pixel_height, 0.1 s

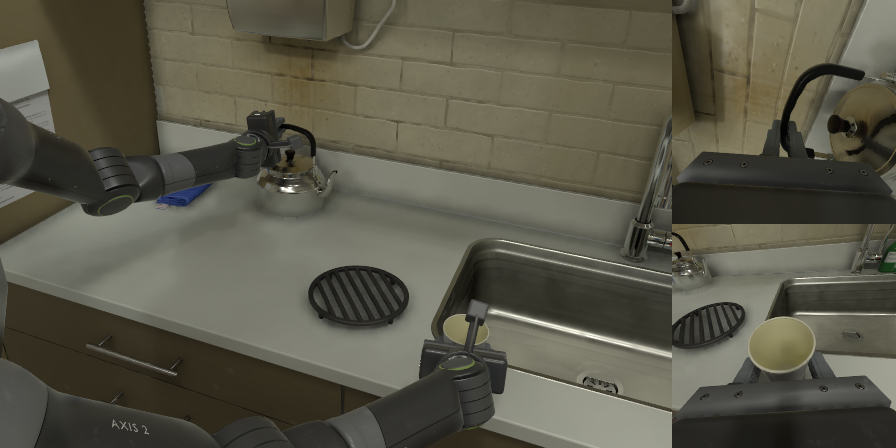R 200 612 740, 21 41 89, 97 0 -23, 57. L -118 480 1334, 26 3 97, 12 99 -6, 9. Camera 661, 1 48 88, 100 -2 0

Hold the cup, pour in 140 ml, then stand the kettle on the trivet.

R462347048500500500497 L279121188500500500491
